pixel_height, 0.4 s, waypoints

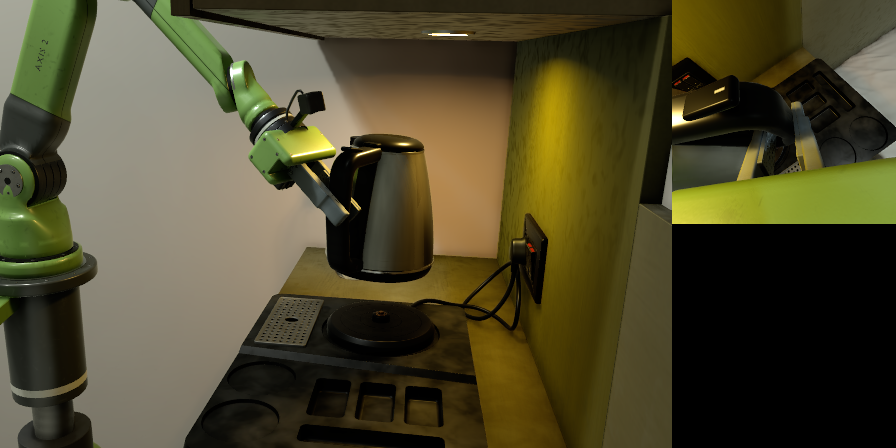R 23 194 744, 65 64 -41, -52 -2 -85, 20. Camera 411, 1 26 97, 100 -2 0

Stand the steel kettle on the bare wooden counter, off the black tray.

R344215182501546496480
